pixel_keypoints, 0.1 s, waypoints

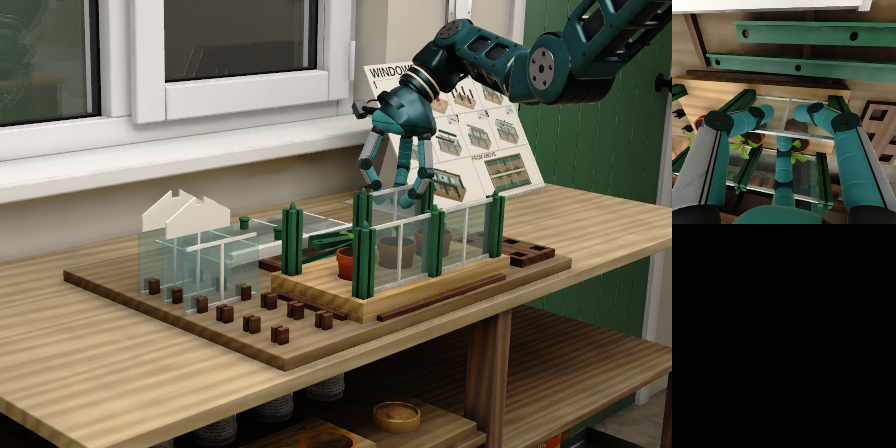R 86 -41 1587, -13 98 11, 94 9 31, 26, tips 0 -22 153, 18 10 152, -18 11 152. Base. Camera 1380, 3 -97 -25

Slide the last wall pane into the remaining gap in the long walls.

R568337500542454500572459500t500499500i502502500m498501500 B500500500
